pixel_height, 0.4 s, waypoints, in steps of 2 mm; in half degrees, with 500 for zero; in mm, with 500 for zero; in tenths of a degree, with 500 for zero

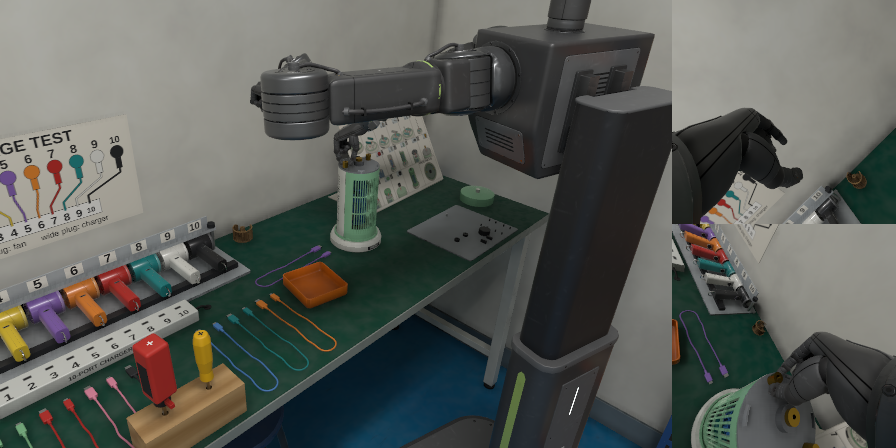R 37 523 1318, 1 100 -1, -95 1 31, 6, tips 13 25 105, 13 51 106, 6 38 63, -9 34 57, -18 34 50. L -144 352 1156, -24 91 35, 51 42 -75, 23, tips 13 -15 104, 13 -64 105, 6 -37 62, -8 -33 55, -18 -33 50. Base. Camera 1582, 1 48 88, 100 -2 0

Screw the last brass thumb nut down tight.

R344160529500500501499t489502500i512498500m500499499r500500499l500500500 L268114615500501500501t500500500i500500500m500500500r500500500l500500499 B500500500
